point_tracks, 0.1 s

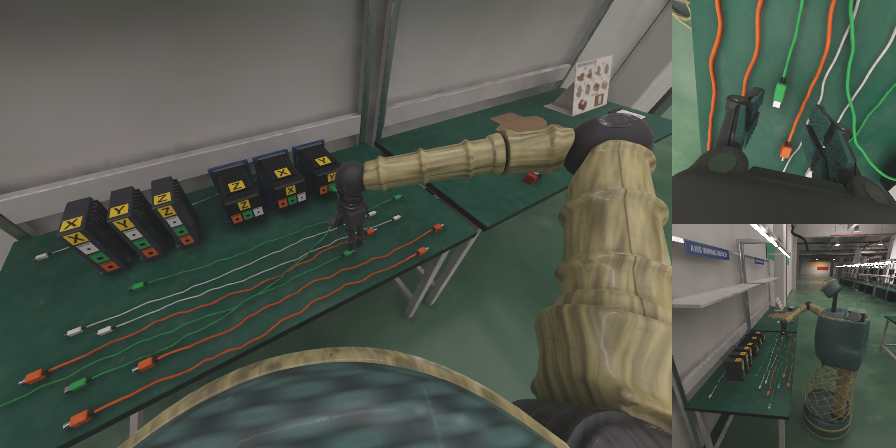R 45 41 788, 2 67 74, -45 -66 61, 60. Base. Head -8 47. Camera 679, 0 -68 -73
0: (349.8, 209.4, 0.699)
1: (355.2, 244.7, 0.763)
2: (343.2, 227.6, 0.812)
base: (0.000, 0.000, 0.000)
head: (-0.138, 0.818)

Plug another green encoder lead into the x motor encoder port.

0: (350.2, 216.7, 0.700)
1: (354.7, 251.7, 0.764)
2: (344.4, 233.7, 0.814)
